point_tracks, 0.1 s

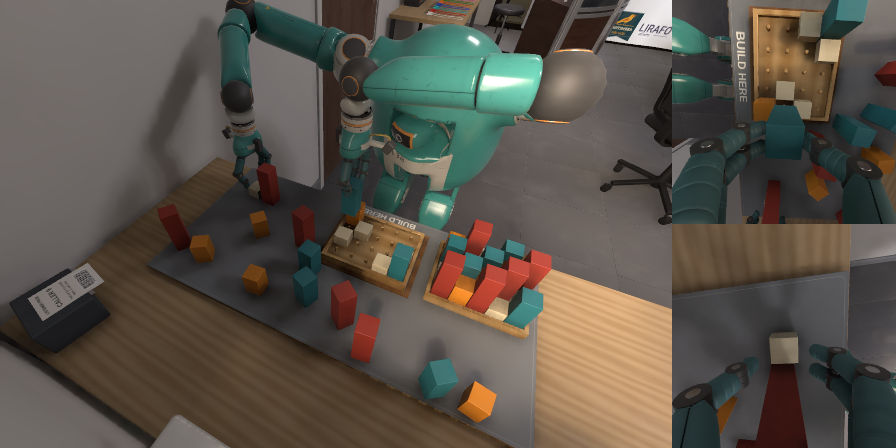R -235 -137 897, -2 68 73, 49 -63 60, 54, tips 0 -36 145, 12 35 147, -12 35 147. L 38 -93 714, -1 68 73, -43 66 -62, 32, tips 0 25 145, 12 -24 147, -12 -25 146. Base. Camera 1406, 2 -68 -73
0: (245.7, 139.0, 0.809)
1: (245.1, 182.6, 0.875)
2: (261.8, 168.8, 0.919)
3: (0.000, -0.036, 0.145)
4: (0.012, 0.035, 0.147)
5: (-0.012, 0.035, 0.147)
10: (354.6, 136.4, 0.626)
11: (346.9, 189.2, 0.698)
12: (355.9, 176.0, 0.731)
13: (0.000, 0.025, 0.145)
14: (0.012, -0.024, 0.147)
15: (-0.012, -0.025, 0.146)
base: (0.000, 0.000, 0.000)

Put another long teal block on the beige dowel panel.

0: (246.5, 141.5, 0.815)
1: (245.7, 184.7, 0.880)
2: (262.4, 170.9, 0.925)
3: (0.000, -0.037, 0.145)
10: (354.7, 137.5, 0.628)
11: (348.2, 188.1, 0.705)
12: (354.7, 178.6, 0.728)
13: (0.000, 0.008, 0.139)
14: (0.012, -0.011, 0.142)
15: (-0.012, -0.012, 0.143)
